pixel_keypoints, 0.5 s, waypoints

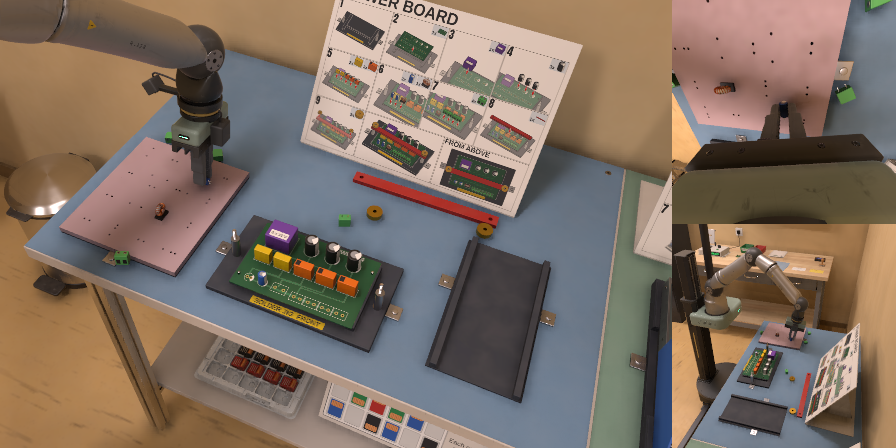R -229 -85 1025, -12 76 64, 29 -59 75, 11. Base. Camera 760, 6 -65 -76

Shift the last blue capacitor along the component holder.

R369335510365432509371424501
